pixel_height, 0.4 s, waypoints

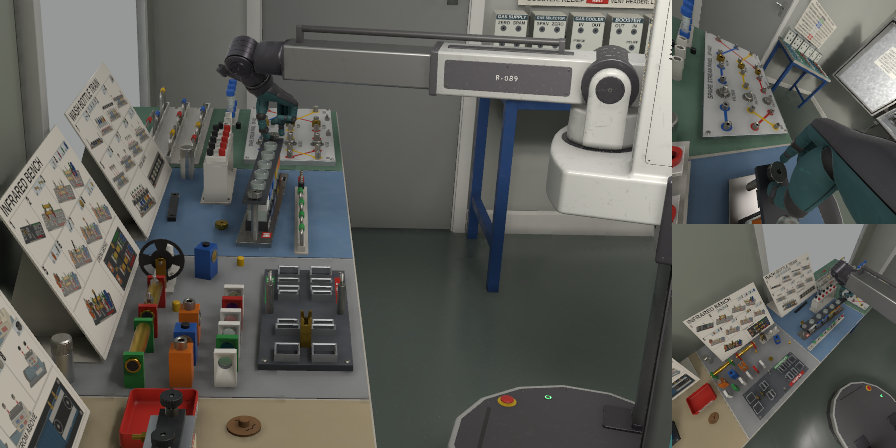R -119 731 2320, 0 100 0, 70 0 72, 14, tips 14 24 122, 15 70 123, 6 36 86, -9 32 78, -18 32 69. Base. Camera 849, 1 38 92, 100 -3 0

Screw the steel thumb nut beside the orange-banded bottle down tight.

R274132117499438500499t501501500i500500500m500499500r500500499l500500501 B500500500
